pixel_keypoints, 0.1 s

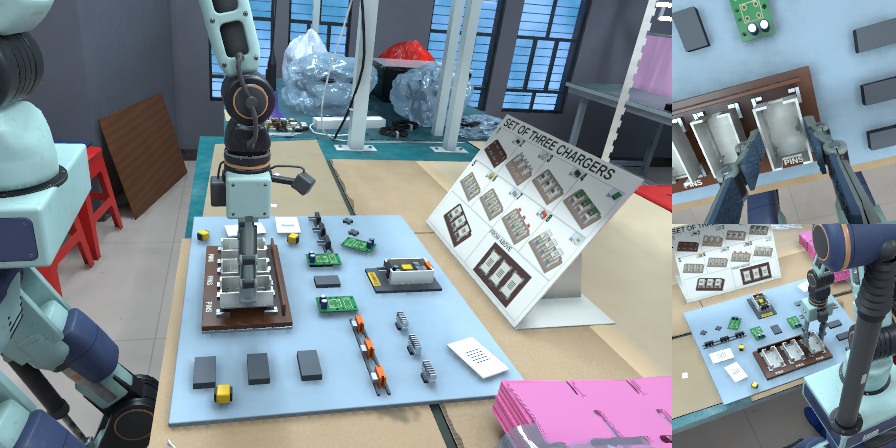R -137 85 801, -7 91 42, 20 42 -88, 49. Base. Camera 489, 8 -91 -41

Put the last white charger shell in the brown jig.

R411475501411565499412597504 B500500500
